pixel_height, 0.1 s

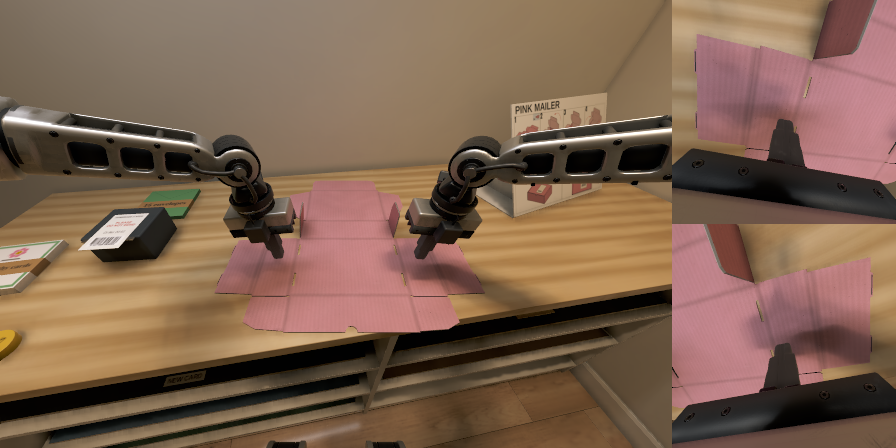R 178 347 320, -12 99 7, 99 12 0, 0. L -122 347 322, 12 99 6, 99 -12 0, 0. Base. Head 0 40. Camera 402, 0 65 76, 100 0 0

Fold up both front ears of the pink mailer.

R444268048499500494500 L253268049499500506500 B500500500
